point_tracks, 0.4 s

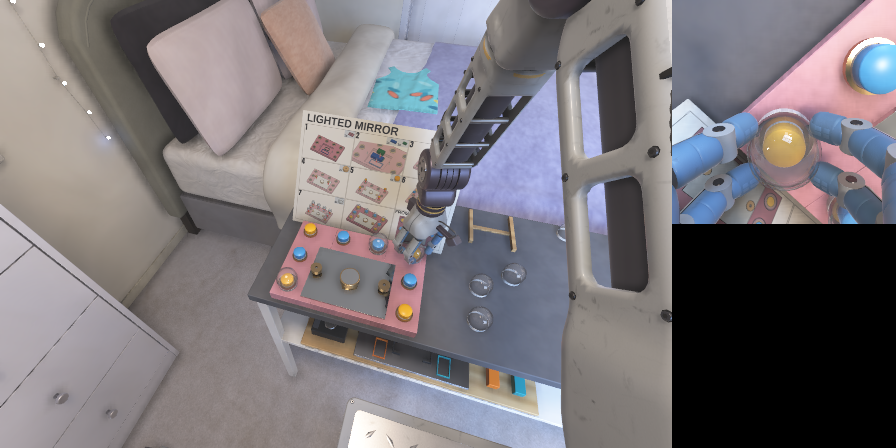R 195 62 750, 0 65 76, -84 42 -35, 32, tips 19 -24 145, 18 24 146, -18 25 145, -18 -24 146. Base. Camera 672, 0 -64 -76
0: (425.6, 215.9, 0.658)
1: (422.3, 243.7, 0.759)
2: (406.6, 253.1, 0.741)
3: (0.019, -0.024, 0.145)
4: (0.018, 0.024, 0.146)
5: (-0.018, 0.025, 0.145)
6: (-0.018, -0.024, 0.146)
base: (0.000, 0.000, 0.000)

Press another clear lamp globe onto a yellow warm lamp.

0: (444.4, 201.5, 0.618)
1: (442.2, 230.5, 0.723)
2: (417.8, 245.1, 0.696)
3: (0.018, -0.037, 0.146)
4: (0.018, 0.037, 0.146)
5: (-0.018, 0.037, 0.146)
6: (-0.018, -0.037, 0.146)
